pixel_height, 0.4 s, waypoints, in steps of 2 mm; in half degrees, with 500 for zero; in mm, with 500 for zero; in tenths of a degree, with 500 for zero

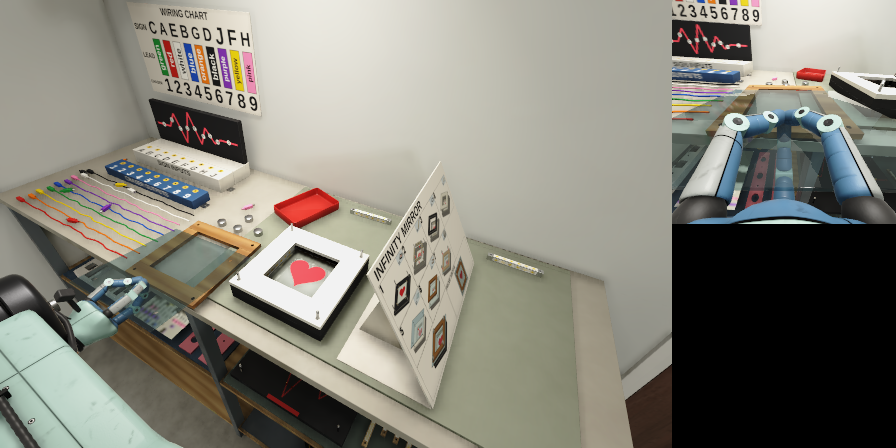R -424 551 483, 46 -6 89, 81 45 -38, 0, tips 0 -5 143, 4 4 143, -10 6 144. Base. Camera 1445, 2 61 79, 100 -3 0

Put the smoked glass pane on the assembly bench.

R139284445494501505501t500492502i506503502m499500500 B500500500
